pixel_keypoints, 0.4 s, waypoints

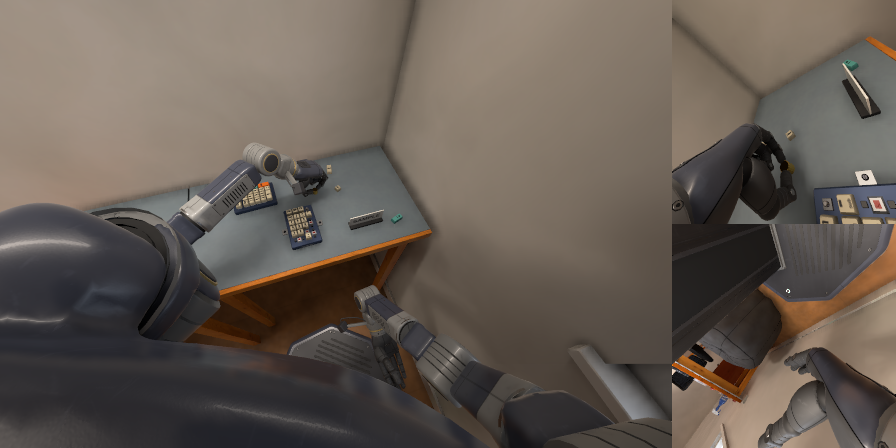R 166 445 644, 34 63 -70, 12 71 70, 96, tips 15 -12 123, 21 106 124, 4 106 125, -13 107 122, -28 104 102. L -69 -109 756, 4 48 88, -78 57 -27, 4, tips 18 -32 107, 18 -59 108, 6 -43 67, -10 -40 59, -21 -40 54. Base. Camera 1438, 0 -52 -86

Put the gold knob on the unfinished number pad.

R539673500560730500557743500 L463432468468471473472469467t500496498i501505498m500499497r500498498l500499499 B500500500
